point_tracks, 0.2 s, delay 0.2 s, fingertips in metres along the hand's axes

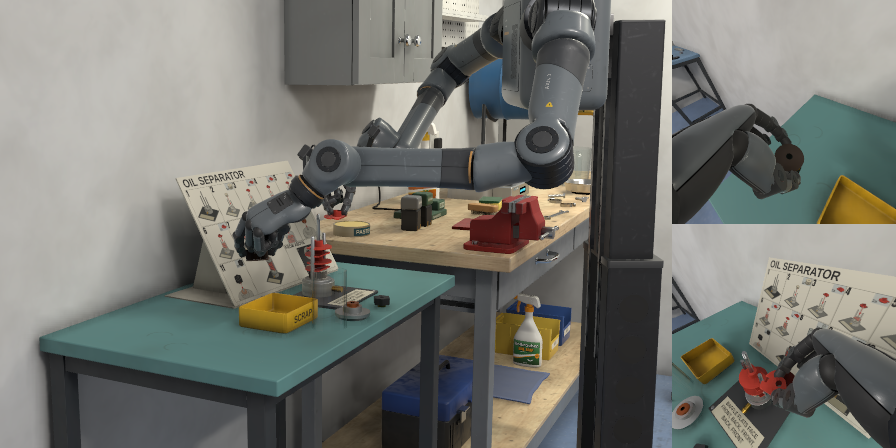R 0 -32 2032, 2 89 -45, -99 9 12, 5, tips 16 30 123, 25 58 125, 6 45 64, -13 42 57. L -139 48 1613, -21 77 60, 86 -15 48, 21, tips 17 -21 123, 26 -72 125, 6 -45 63, -14 -43 56. Base. Camera 502, 0 -98 -17
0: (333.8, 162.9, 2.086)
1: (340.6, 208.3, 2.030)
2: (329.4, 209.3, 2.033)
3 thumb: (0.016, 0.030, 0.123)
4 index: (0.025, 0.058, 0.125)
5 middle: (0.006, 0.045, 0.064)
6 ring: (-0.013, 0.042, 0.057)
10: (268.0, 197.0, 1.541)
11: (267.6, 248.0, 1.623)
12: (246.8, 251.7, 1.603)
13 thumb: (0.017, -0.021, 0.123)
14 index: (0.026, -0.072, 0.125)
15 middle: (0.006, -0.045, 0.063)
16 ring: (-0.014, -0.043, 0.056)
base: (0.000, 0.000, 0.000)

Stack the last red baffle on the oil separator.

0: (323.6, 151.7, 2.062)
1: (328.0, 197.4, 2.006)
2: (319.2, 198.2, 2.009)
3 thumb: (0.019, 0.037, 0.122)
4 index: (0.024, 0.050, 0.122)
5 middle: (0.006, 0.045, 0.063)
10: (267.9, 197.1, 1.541)
11: (263.7, 248.7, 1.620)
12: (250.5, 251.0, 1.607)
13 thumb: (0.019, -0.034, 0.121)
14 index: (0.025, -0.059, 0.122)
16 ring: (-0.013, -0.043, 0.056)
